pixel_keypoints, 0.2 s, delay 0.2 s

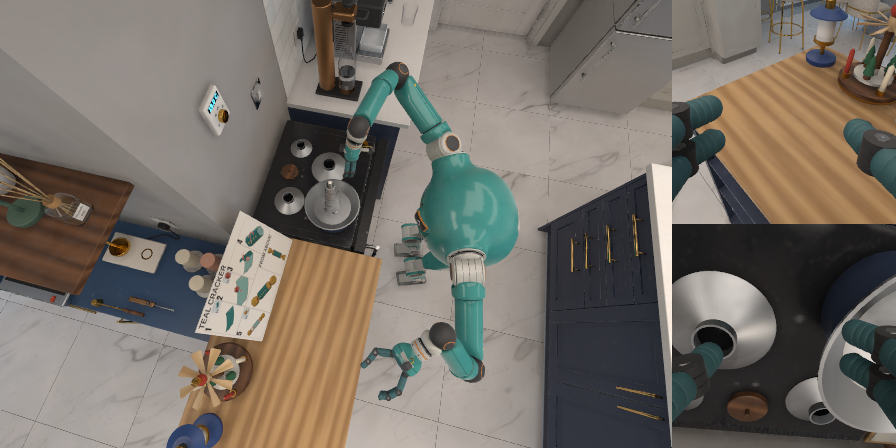R 44 -236 1222, -13 37 92, 3 93 -37, 73, tips 0 -47 146, 12 43 147, -12 43 147. L 112 449 875, -79 59 16, -54 -79 30, 74, tips 0 46 146, 12 -45 146, -12 -45 147. Base. Camera 2135, -3 -32 -95

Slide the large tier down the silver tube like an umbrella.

R508371566501386557502410561t500503500i500500500m500500500 L571697500527705501548754498t500500500i500499500m500500500 B500500500
